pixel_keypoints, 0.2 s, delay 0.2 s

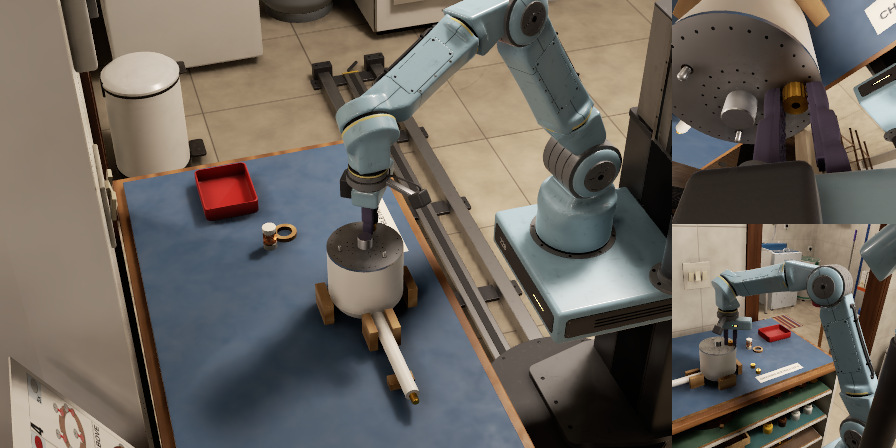R 54 1 1815, 3 78 62, 29 -60 74, 16. Camera 2172, -3 -78 -62

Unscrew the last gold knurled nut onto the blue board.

R535410500539504504532495496
